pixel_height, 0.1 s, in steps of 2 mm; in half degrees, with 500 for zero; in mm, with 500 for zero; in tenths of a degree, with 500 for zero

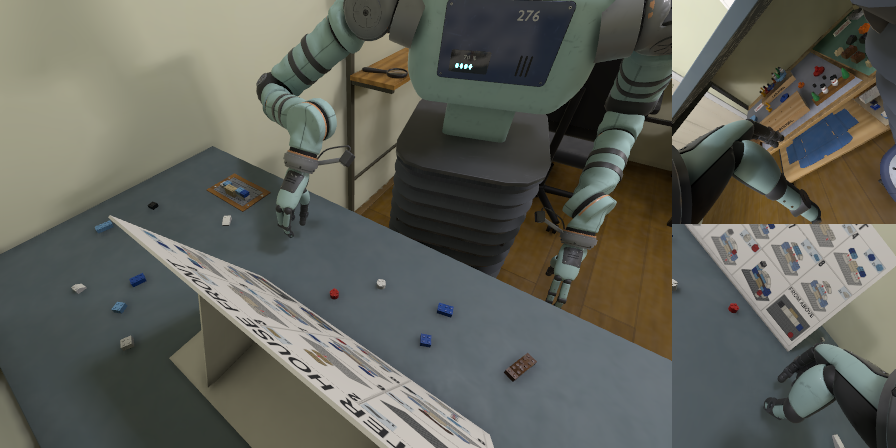R -96 446 474, 0 100 0, -53 0 -85, 15, tips 13 20 104, 13 58 105, 5 37 61. L 471 645 453, 0 100 0, 40 0 92, 81, tips 13 10 103, 18 -89 104, 3 -90 105. Base. Camera 1286, -3 68 73, 100 4 0

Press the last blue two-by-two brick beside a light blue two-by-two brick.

R316242421500493500501t500500500i500500500m500500501 L549287320500500500500 B500500500
